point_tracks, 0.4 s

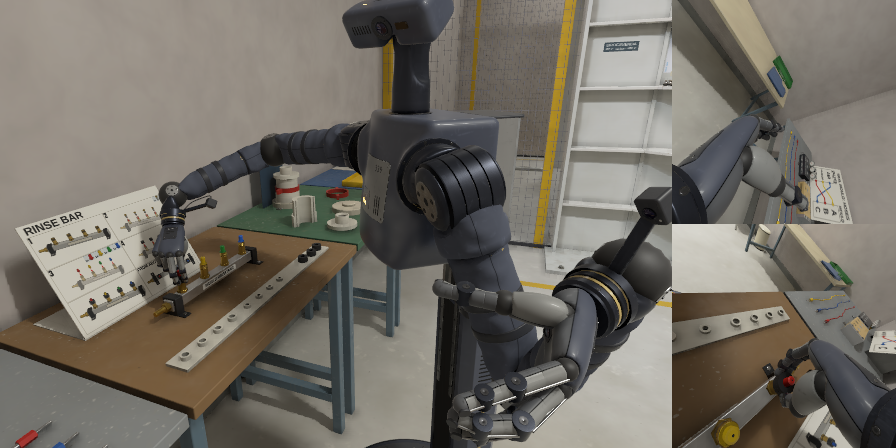R -403 138 1121, 6 94 34, 10 33 -94, 19, tips 1 29 122, 25 59 124, 8 67 125, -10 43 56, -22 42 50. L 99 98 356, -100 -4 4, 6 -63 78, 96, tips 15 12 123, 21 -106 124, 4 -106 125, -13 -107 122, -28 -104 102. Base. Camera 575, -3 -94 -33
0: (173.1, 233.2, 1.080)
1: (183.2, 272.5, 1.139)
2: (179.7, 279.1, 1.103)
3: (0.001, 0.029, 0.122)
4: (0.025, 0.059, 0.124)
5: (0.008, 0.067, 0.125)
6: (-0.010, 0.043, 0.056)
7: (-0.022, 0.042, 0.050)
10: (602.4, 347.7, 0.350)
11: (444.6, 288.6, 0.401)
12: (467.4, 407.7, 0.310)
13: (0.015, 0.012, 0.123)
14: (0.021, -0.106, 0.124)
15: (0.004, -0.106, 0.125)
16: (-0.013, -0.107, 0.122)
17: (-0.028, -0.104, 0.102)
base: (0.000, 0.000, 0.000)

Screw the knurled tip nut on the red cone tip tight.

0: (172.2, 232.8, 1.079)
1: (181.5, 273.6, 1.131)
2: (179.1, 277.6, 1.108)
3: (0.019, 0.055, 0.114)
4: (0.022, 0.049, 0.120)
5: (0.006, 0.053, 0.119)
6: (-0.010, 0.043, 0.055)
10: (601.9, 348.7, 0.350)
11: (443.8, 289.5, 0.400)
12: (466.5, 409.1, 0.310)
base: (0.000, 0.000, 0.001)
